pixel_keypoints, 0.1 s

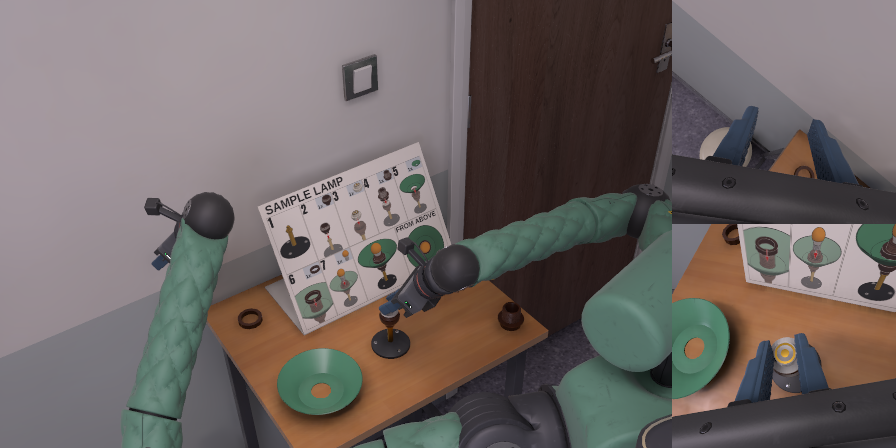R 110 164 1577, -53 39 75, 51 -56 65, 23. L -326 57 1495, -51 33 80, 51 -63 59, 51. Camera 1220, -7 -79 -61

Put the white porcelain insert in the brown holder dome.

R588590502550623506554615497 L355513500
